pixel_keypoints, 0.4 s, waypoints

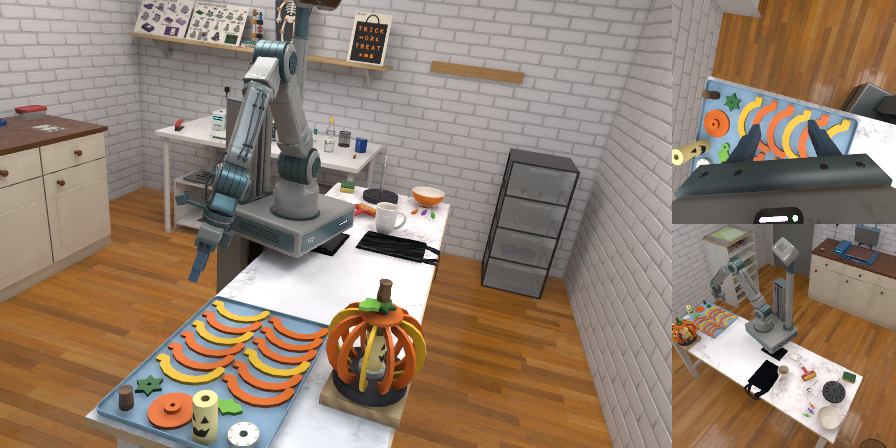R -317 106 1121, -38 90 20, -7 -24 97, 67. Base. Camera 738, 11 -92 -38

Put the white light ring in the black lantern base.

R408560433387648411375623408 B500500500
